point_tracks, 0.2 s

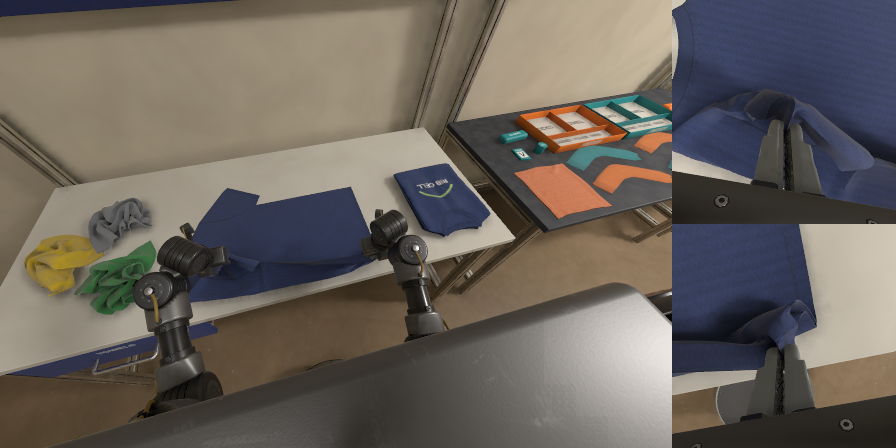R 127 104 807, -4 46 89, 97 -21 15, 4. L -357 114 736, -11 21 97, 97 -21 15, 4. Base. Head -14 54. Camera 1601, 0 -58 -81
0: (380.5, 240.0, 0.700)
1: (369.7, 255.1, 0.805)
2: (376.5, 253.4, 0.809)
10: (200.2, 258.0, 0.619)
11: (221.5, 259.7, 0.738)
12: (213.3, 261.6, 0.734)
base: (0.000, 0.000, 0.000)
head: (-0.249, 0.948)

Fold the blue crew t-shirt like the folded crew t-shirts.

0: (379.1, 237.8, 0.711)
1: (369.6, 254.3, 0.814)
2: (375.2, 252.9, 0.817)
10: (203.2, 248.1, 0.647)
11: (223.3, 257.2, 0.760)
12: (216.4, 258.7, 0.757)
